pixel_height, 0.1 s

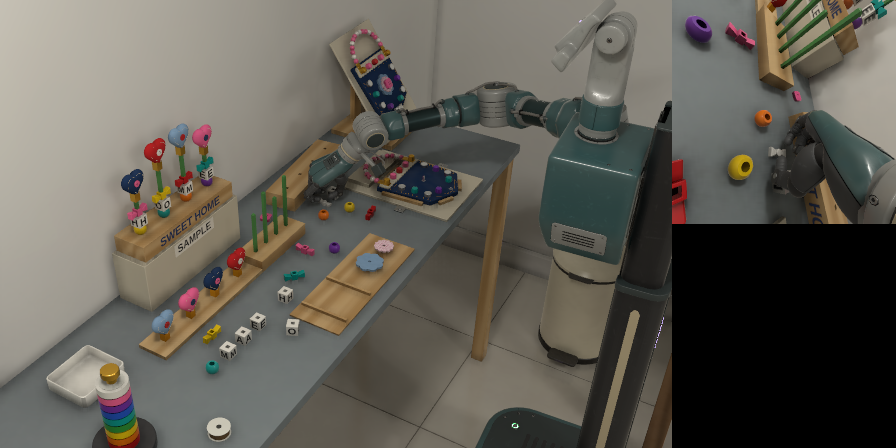R -30 1143 1746, -11 96 25, -92 0 -39, 9, tips 18 30 106, 18 64 107, 6 43 74, -10 40 66, -21 39 60. Base. Camera 1155, 0 57 82, 100 0 0

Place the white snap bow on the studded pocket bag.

R323202001500500500501t500499500i500500500m500500500r500500500l500500500 B500500500
